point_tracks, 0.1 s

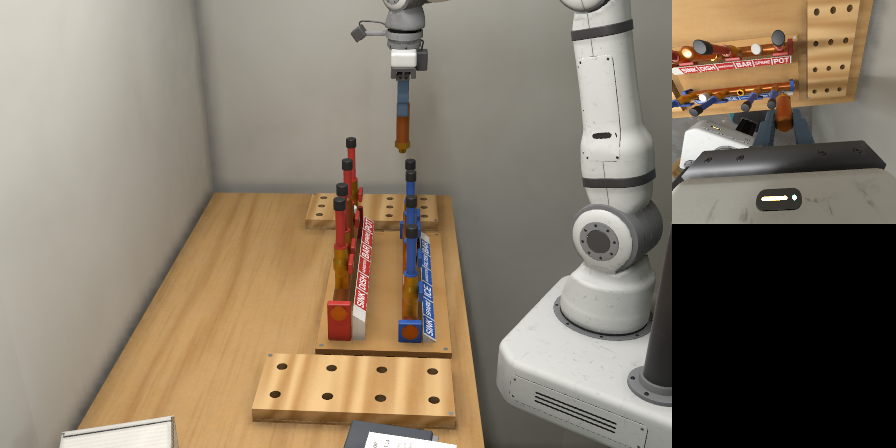R 132 -229 1466, 2 89 45, 9 -45 89, 24. Base. Camera 749, -2 -90 -43
0: (403.1, 45.6, 1.413)
1: (401.7, 110.1, 1.447)
2: (402.0, 103.2, 1.486)
base: (0.000, 0.000, 0.000)

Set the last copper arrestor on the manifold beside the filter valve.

0: (406.3, 44.2, 1.359)
1: (405.0, 109.4, 1.403)
2: (405.0, 106.1, 1.421)
